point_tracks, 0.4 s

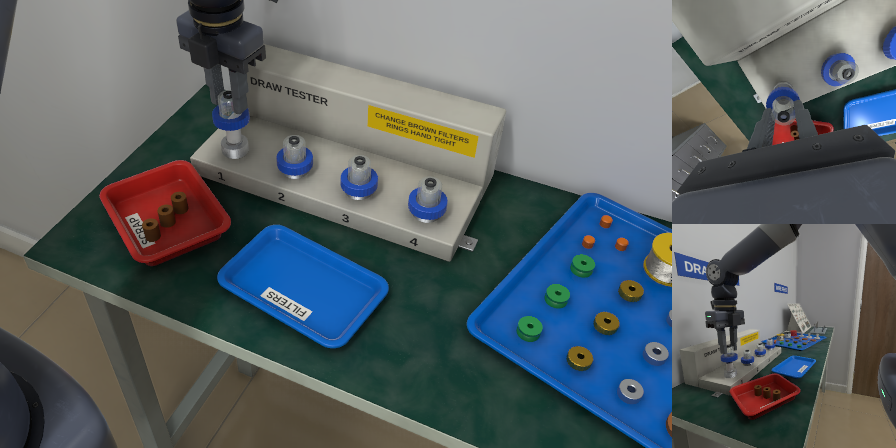R -151 -176 1006, 0 70 72, 83 40 -39, 30. Base. Camera 722, 0 -70 -71
0: (217.7, 21.1, 0.920)
1: (214.0, 91.9, 1.016)
2: (241.8, 103.7, 0.997)
base: (0.000, 0.000, 0.000)

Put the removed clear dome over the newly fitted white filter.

0: (219.3, 28.1, 0.927)
1: (215.9, 98.2, 1.022)
2: (241.9, 109.5, 1.004)
